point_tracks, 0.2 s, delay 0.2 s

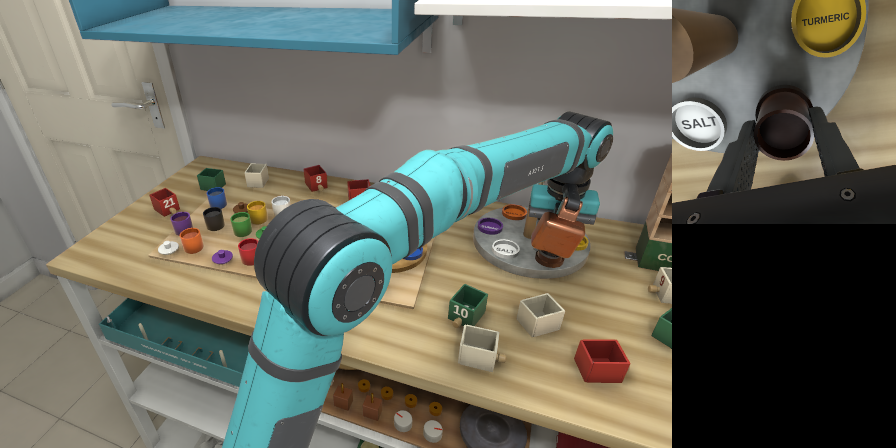R 426 42 921, 6 82 56, 94 14 -30, 44. Camera 641, -6 -82 -57
0: (564.5, 191.9, 0.854)
1: (533.9, 242.0, 0.931)
2: (568.9, 246.9, 0.912)

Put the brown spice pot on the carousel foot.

0: (564.8, 192.3, 0.854)
1: (531.5, 241.9, 0.932)
2: (572.0, 247.7, 0.910)
